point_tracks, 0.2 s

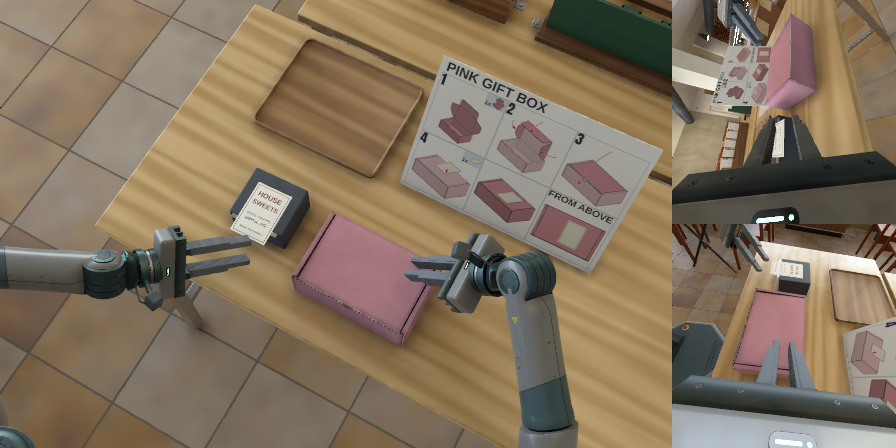R 144 81 1421, -56 0 83, 49 -80 34, 16. L -176 50 1501, 89 -15 44, -13 84 53, 32. Base. Camera 1486, -3 -40 -92
0: (461.7, 271.4, 1.322)
1: (410.4, 276.4, 1.415)
2: (419.7, 259.8, 1.428)
10: (180.1, 260.2, 1.448)
11: (240.9, 260.9, 1.515)
12: (242.6, 238.3, 1.487)
base: (0.000, 0.000, 0.000)

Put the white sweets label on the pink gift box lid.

0: (461.8, 271.5, 1.322)
1: (410.5, 276.4, 1.415)
2: (419.7, 259.8, 1.427)
10: (166.6, 256.4, 1.470)
11: (228.8, 254.3, 1.529)
12: (229.7, 234.7, 1.495)
